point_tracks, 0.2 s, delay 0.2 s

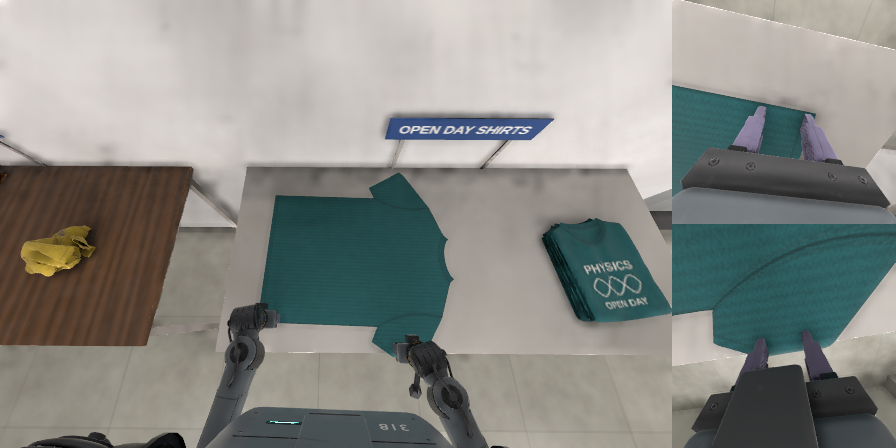R 224 405 760, 0 36 93, 100 0 0, 50. L -229 323 793, 0 36 93, -100 -1 0, 50. Base. Head 2 69. Camera 1678, 0 -36 -93
0: (415.0, 352.8, 0.648)
1: (392.7, 347.0, 0.760)
2: (414.1, 347.1, 0.760)
10: (256.8, 318.2, 0.682)
11: (257.6, 317.5, 0.793)
12: (278.1, 317.6, 0.793)
base: (0.000, 0.000, 0.000)
head: (0.032, 1.200)

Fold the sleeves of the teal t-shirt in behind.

0: (414.9, 352.5, 0.650)
1: (392.6, 346.7, 0.762)
2: (413.9, 346.7, 0.762)
10: (257.0, 318.2, 0.683)
11: (257.7, 317.4, 0.795)
12: (278.2, 317.6, 0.795)
